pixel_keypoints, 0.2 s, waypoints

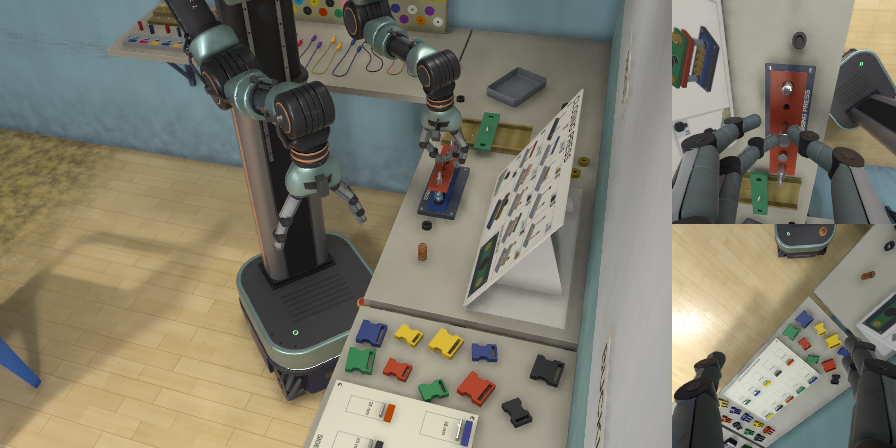R -28 5 1148, 7 73 68, 90 -35 28, 126, tips 0 -75 146, 12 74 147, -12 74 147. L 250 -155 1579, 15 71 68, -94 -12 33, 17, tips 0 12 145, 12 -33 147, -12 -11 147. Base. Camera 1102, -8 -73 -68

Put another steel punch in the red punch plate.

R476420500443525500520481500i500500500m500500500 L603339502601402501611403504t500495498i500500500m500508497
